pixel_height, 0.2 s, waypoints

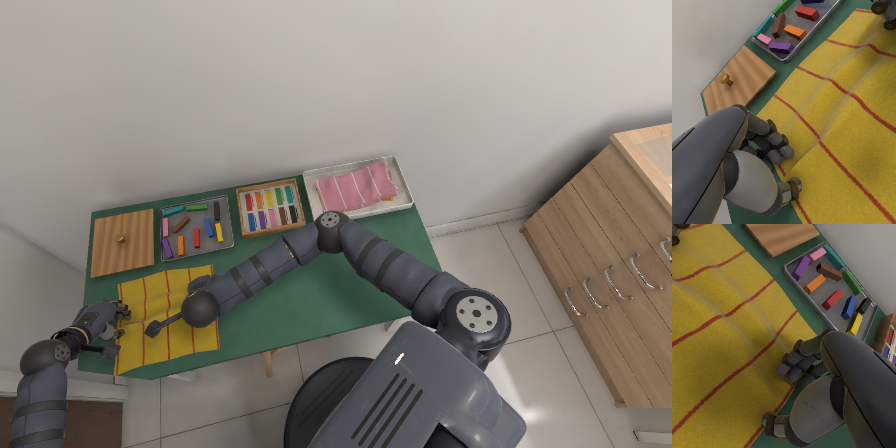R -297 906 244, 6 99 -10, -48 12 87, 42, tips 15 18 124, 21 75 126, 4 76 125, -13 76 122, -28 78 109. L -503 907 192, 0 100 1, 1 1 -100, 21, tips 15 -29 124, 21 -65 125, 4 -66 125, -12 -63 122, -28 -64 109. Base. Camera 924, 3 88 47, 100 -3 0

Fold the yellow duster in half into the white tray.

R209303015500500500506t500500500i500506500m500505501r500500500l500500500 L121323016500500500501t500501501i500500500m500500500r500497500l500496500 B500500500
